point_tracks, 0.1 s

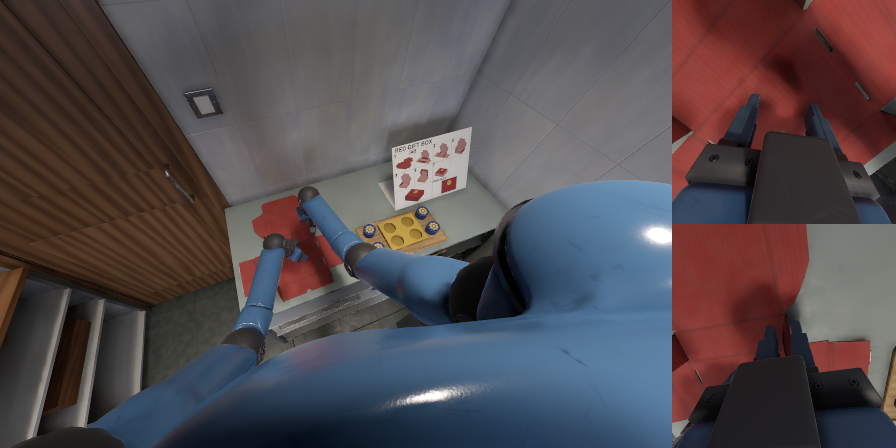R -114 -16 988, -8 35 93, 93 -32 20, 19. L -160 127 953, 18 27 95, 84 46 -29, 60. Base. Camera 897, 0 -54 -84
0: (308.4, 208.1, 0.876)
1: (304.9, 220.7, 0.984)
2: (313.3, 217.9, 0.992)
10: (286.4, 248.3, 0.839)
11: (304.9, 257.6, 0.941)
12: (289.9, 248.2, 0.964)
base: (0.000, 0.000, 0.000)

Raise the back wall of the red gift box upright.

0: (308.4, 208.2, 0.877)
1: (307.0, 220.1, 0.987)
2: (311.3, 218.7, 0.991)
10: (287.0, 250.3, 0.853)
11: (305.3, 259.1, 0.955)
12: (290.5, 249.9, 0.978)
